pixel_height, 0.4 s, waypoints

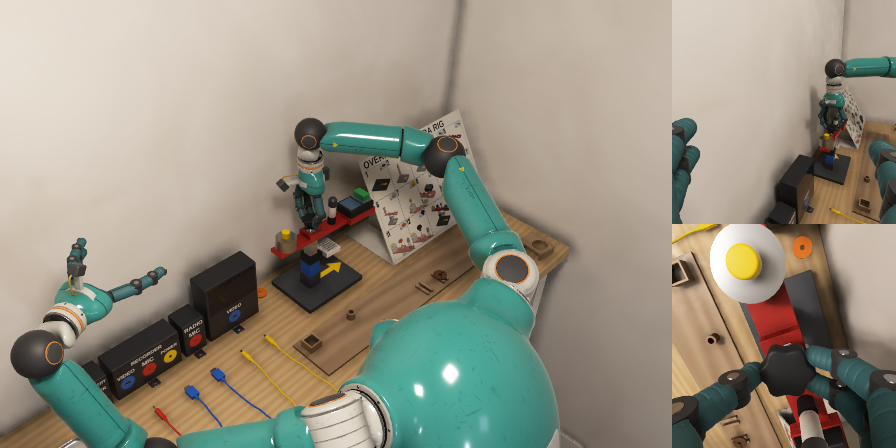R -39 1068 1365, 0 100 -1, -47 1 88, 29, tips 0 -23 145, 12 24 146, -12 23 147. L -359 828 927, 27 7 96, 96 11 -27, 126, tips 0 75 145, 12 -74 147, -12 -74 147. Base. Camera 1297, 1 62 78, 100 -2 0

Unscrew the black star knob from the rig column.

R310217229500431501494t500499500i500501500m500501500 L118261469 B500500500
